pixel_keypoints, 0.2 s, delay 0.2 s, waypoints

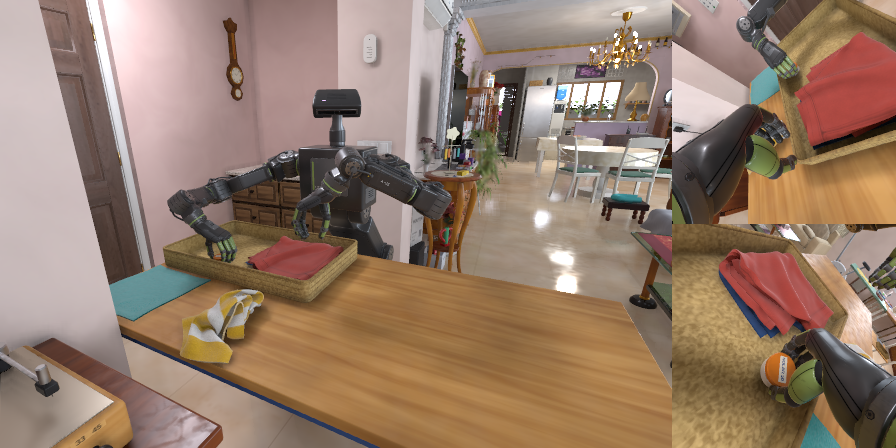R -386 114 1123, 2 95 31, 99 3 -13, 46, tips 16 15 124, 21 78 126, 4 76 126, -12 69 121, -28 72 109. L -62 27 918, 0 97 23, 96 7 -27, 28, tips 15 -25 124, 21 -69 125, 4 -68 126, -13 -69 122, -27 -71 109. Base. Camera 1295, -1 -95 -31

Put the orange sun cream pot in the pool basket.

R382500501379549500393550502t501521496i500487498m500491498r500500500l500500500 L476449500487514498468512501t499501500i500500500m500500500r500501500l500501500 B500500500
